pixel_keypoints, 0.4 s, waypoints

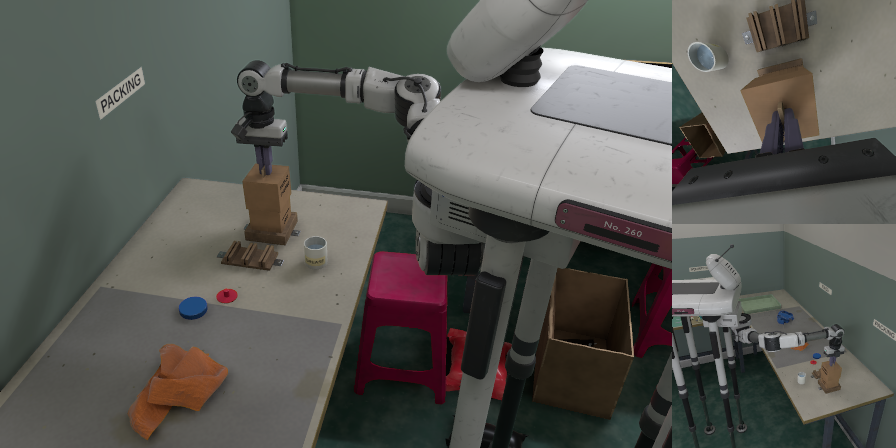R -168 -132 1473, 4 83 55, -97 -10 22, 4. Base. Camera 915, -2 -82 -57

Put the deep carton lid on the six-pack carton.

R425350500433420501426419500
